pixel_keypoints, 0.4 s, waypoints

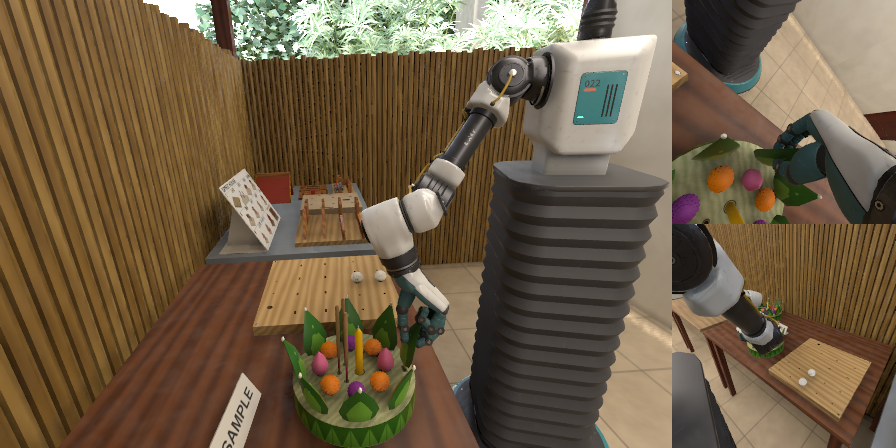R 141 208 605, -22 96 15, 97 21 8, 9, tips 15 34 125, 24 58 126, 7 59 125, -10 42 56, -22 42 51. Base. Camera 493, -4 -94 -33

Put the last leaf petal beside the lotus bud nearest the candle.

R592579502569668503580671502t502513496i499494498m500494498r500500500l501500501 B500500500
